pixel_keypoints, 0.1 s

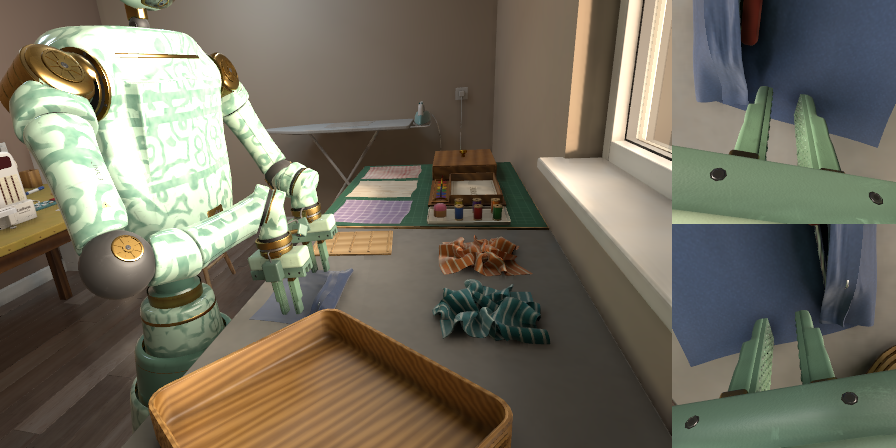R -88 165 865, 20 94 28, 94 -11 -33, 20. L -38 101 1037, 21 93 29, -94 11 32, 20. Base. Camera 454, -8 -94 -33

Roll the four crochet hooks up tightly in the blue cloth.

R441538500443621501461620502 L471490499473561501488560502 B500500500
